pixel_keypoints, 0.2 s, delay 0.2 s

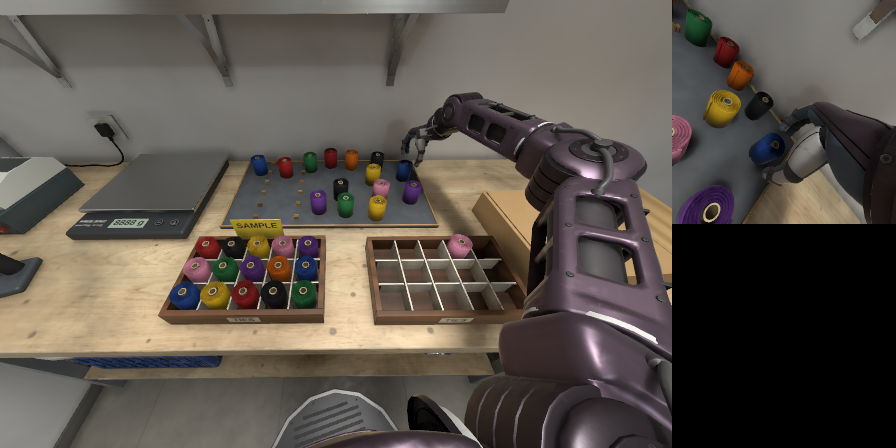R 224 -201 668, -2 63 78, -29 -75 60, 54, tips 12 6 104, 20 73 105, 6 73 105, -8 34 55, -18 33 50. Base. Camera 461, 0 -68 -73

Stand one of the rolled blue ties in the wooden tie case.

R581339551575408542564385547i500500500m500500500r500500500l500500500 B500500500
